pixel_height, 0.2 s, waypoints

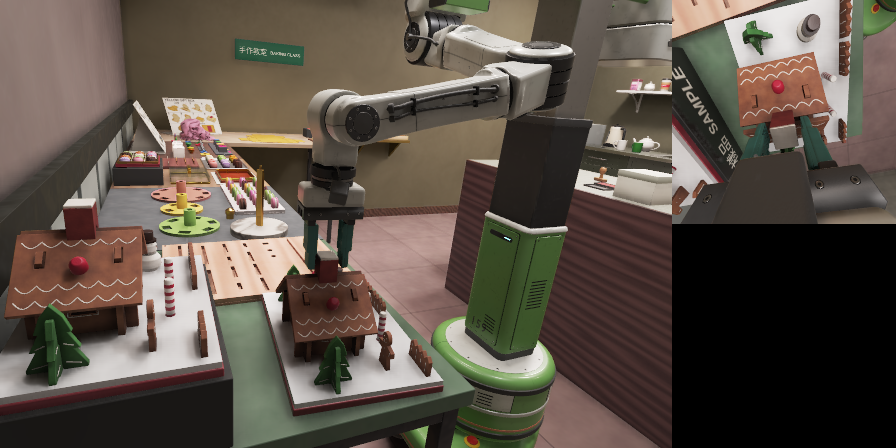R 4 260 618, 0 100 0, 96 0 29, 44. Base. Camera 404, 2 31 95, 100 -7 0

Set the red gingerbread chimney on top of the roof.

R326248160 B500500500
